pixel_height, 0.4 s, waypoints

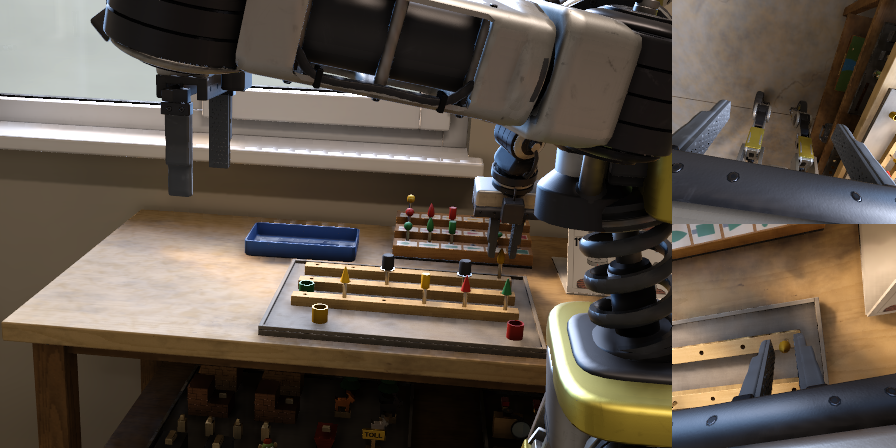R 286 427 1346, 1 96 29, 100 0 -5, 22. L -121 188 813, 0 100 0, 16 0 99, 110. Base. Camera 502, 1 28 96, 100 -4 0

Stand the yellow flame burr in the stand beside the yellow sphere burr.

R501255063500500500500 L201167314 B501500500
